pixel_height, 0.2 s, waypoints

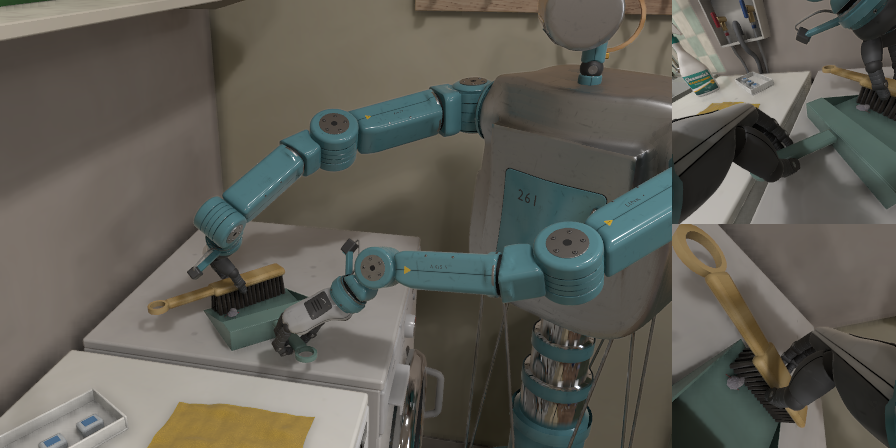R -204 610 1104, 34 91 23, -58 1 81, 34, tips 15 20 124, 21 69 126, 4 70 125. L -72 626 920, -23 88 41, 87 0 49, 19, tips 15 -29 124, 21 -63 125, 4 -63 125. Camera 665, 0 40 92, 100 0 0

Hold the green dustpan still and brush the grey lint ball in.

R239286056500500500485t502522495i499483496m500493498 L294340040500500500485t502480494i499513495m500508497
